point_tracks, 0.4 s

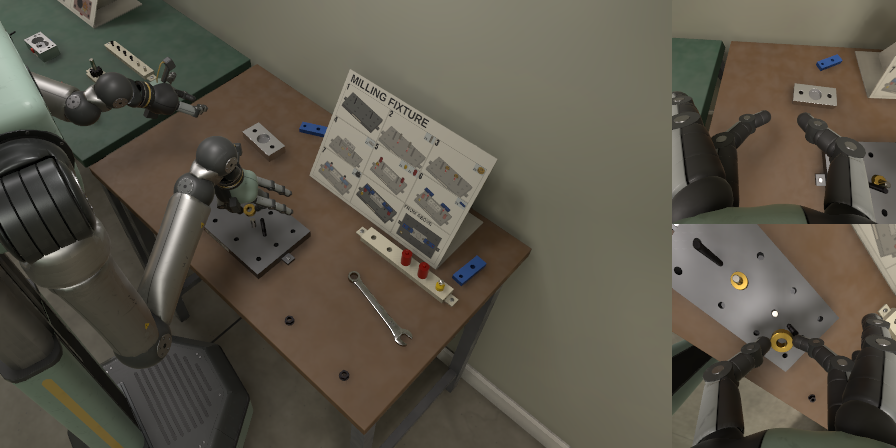R -195 -37 1301, 13 39 91, 99 -13 -8, 24, tips 0 -24 145, 23 89 140, 0 17 146, -23 89 139. L -350 -301 1442, 55 -6 83, 69 59 -42, 30, tips 0 25 145, 23 -100 131, 0 -23 147, -23 -100 131. Base. Camera 1158, 0 -59 -81
0: (233.2, 182.6, 1.191)
1: (238.9, 207.9, 1.303)
2: (258.0, 205.3, 1.299)
3: (0.000, -0.024, 0.145)
4: (0.023, 0.089, 0.140)
5: (0.000, 0.017, 0.146)
6: (-0.023, 0.089, 0.139)
10: (155.5, 96.0, 1.342)
11: (200.4, 107.1, 1.431)
12: (188.5, 97.1, 1.452)
13: (0.000, 0.025, 0.145)
14: (0.023, -0.100, 0.131)
15: (0.000, -0.023, 0.147)
16: (-0.023, -0.100, 0.131)
base: (0.000, 0.000, 0.000)

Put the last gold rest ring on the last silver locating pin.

0: (241.5, 174.1, 1.249)
1: (244.0, 208.0, 1.347)
2: (256.3, 205.1, 1.350)
3: (0.000, -0.022, 0.144)
5: (0.000, 0.013, 0.145)
6: (-0.023, 0.089, 0.140)
10: (155.1, 95.9, 1.342)
11: (200.1, 107.1, 1.431)
12: (188.2, 97.0, 1.452)
14: (0.023, -0.104, 0.128)
15: (0.000, -0.023, 0.146)
16: (-0.023, -0.104, 0.128)
